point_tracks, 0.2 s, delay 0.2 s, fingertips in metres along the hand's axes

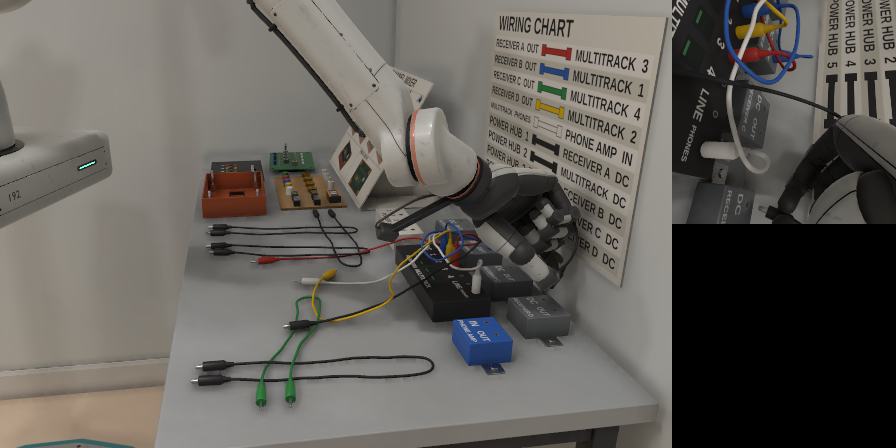R 304 75 839, 65 76 -3, 42 -32 85, 0, tips 24 54 155, 26 79 157, 9 64 89, -15 62 79, -31 60 72. Base. Camera 422, 0 -94 -34
0: (500.9, 211.3, 0.843)
1: (558.3, 281.5, 0.831)
2: (560.0, 275.6, 0.848)
3 thumb: (0.024, 0.054, 0.155)
4 index: (0.026, 0.079, 0.157)
5 middle: (0.009, 0.064, 0.089)
6 ring: (-0.015, 0.062, 0.079)
7 little: (-0.031, 0.060, 0.072)
base: (0.000, 0.000, 0.000)

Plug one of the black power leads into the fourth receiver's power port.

0: (497.5, 219.7, 0.848)
1: (554.5, 289.5, 0.836)
2: (556.2, 283.5, 0.853)
3 thumb: (0.025, 0.063, 0.151)
4 index: (0.027, 0.071, 0.153)
6 ring: (-0.015, 0.061, 0.079)
